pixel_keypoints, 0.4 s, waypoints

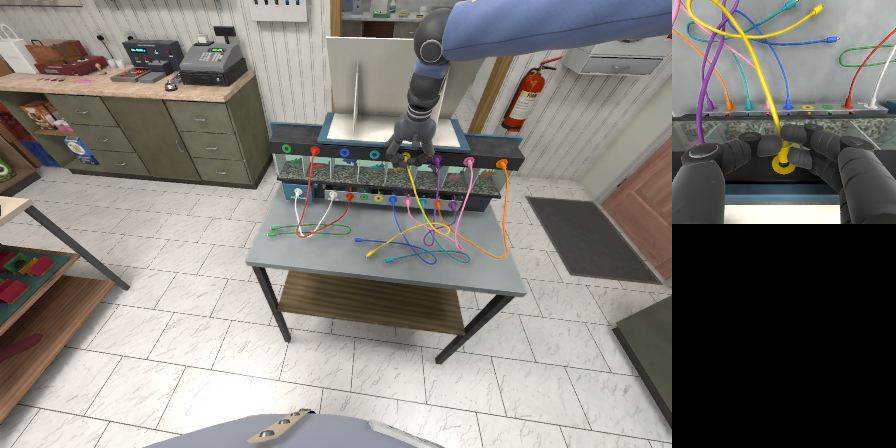R 222 -193 806, 5 51 86, -98 -16 15, 0, tips 0 -13 159, 15 5 161, -15 15 161. Base. Camera 706, 0 -68 -73

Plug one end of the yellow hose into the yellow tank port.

R576358513569404513566403511t500523483i500481487m500478487 B500500500
